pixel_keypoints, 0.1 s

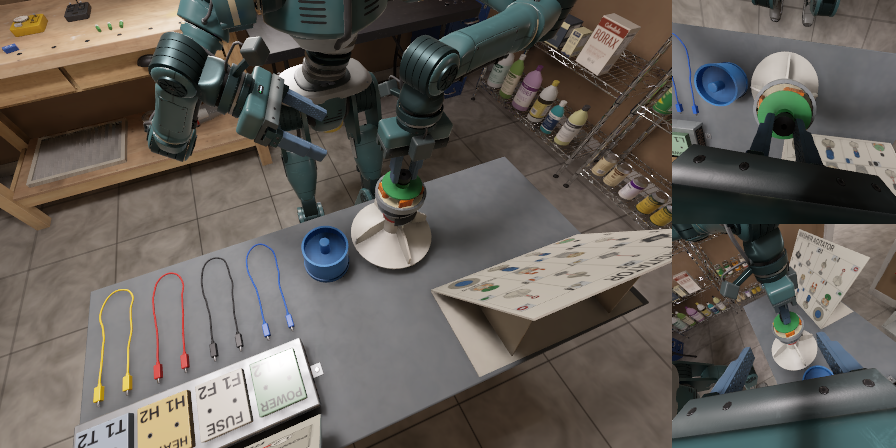R -30 -150 491, 85 28 45, 2 84 -55, 88. L 131 -97 578, 2 56 83, 97 -22 12, 27. Base. Camera 676, -3 -55 -83

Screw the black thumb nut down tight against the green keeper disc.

R410311500 L578345500578426490556422509 B500500500
